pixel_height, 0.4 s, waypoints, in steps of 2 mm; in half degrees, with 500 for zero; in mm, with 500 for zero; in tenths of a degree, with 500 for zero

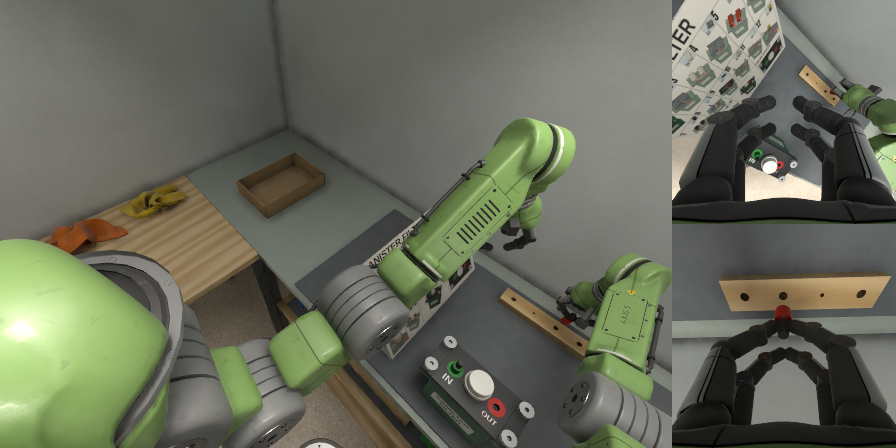R 621 723 351, 22 95 21, -68 0 73, 9, tips 19 -13 146, 18 12 146, -18 7 146, -18 -5 146. L 327 465 384, 28 94 20, 95 -24 -19, 18, tips 19 17 147, 18 -17 147, -18 -17 147, -18 17 146. Base. Camera 1636, 0 74 67, 100 0 0

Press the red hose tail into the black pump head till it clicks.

R582304472500500500491t500508497i500488495m500489495r500511495 L497237586500500500501t500500500i500500500m500500500r500499500 B500500500
